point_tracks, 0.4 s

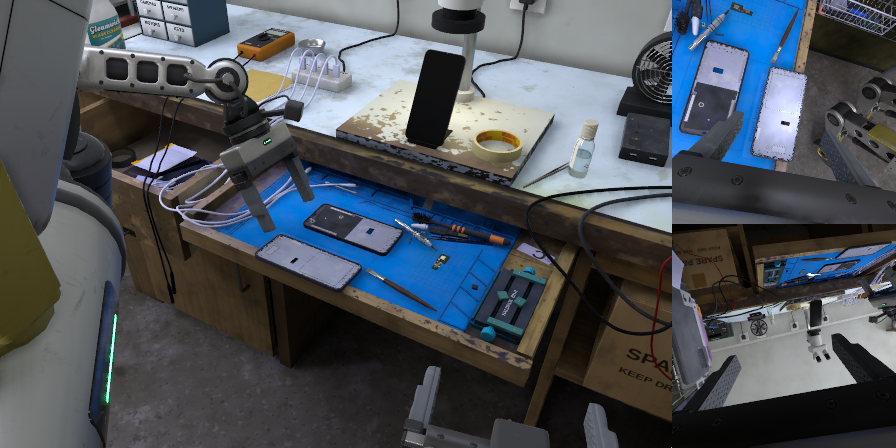R 133 137 427, 29 -33 90, -95 -17 25, 110. L -75 -24 865, 41 87 27, -52 46 -71, 94. Camera 604, -1 -80 -61
0: (506.6, 532.7, 0.319)
1: (600.7, 425.1, 0.411)
2: (424.7, 382.6, 0.443)
10: (251.4, 136.4, 0.833)
11: (263.8, 224.4, 0.824)
12: (307.1, 191.6, 0.905)

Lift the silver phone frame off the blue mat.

10: (254.0, 143.2, 0.836)
11: (266.5, 230.9, 0.827)
12: (309.2, 197.5, 0.909)
